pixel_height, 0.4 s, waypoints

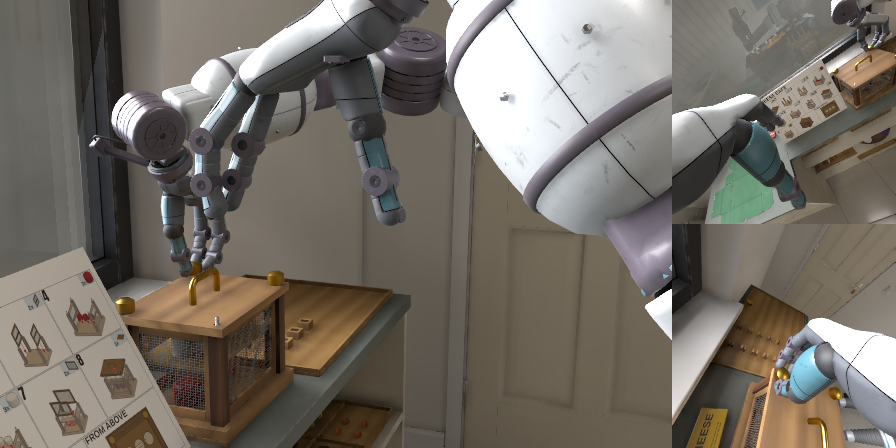R -223 355 1264, -2 100 -4, 51 4 86, 17, tips 21 39 153, 34 77 154, 8 75 154. L -26 133 664, 0 100 -1, 94 0 -33, 119, tips 21 14 152, 30 -130 154, 6 -130 154. Base. Camera 543, 0 23 97, 100 0 0

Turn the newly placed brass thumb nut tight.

R193260190501530499501t499499500i500501500m500501500 L303197410500500500500 B500500500
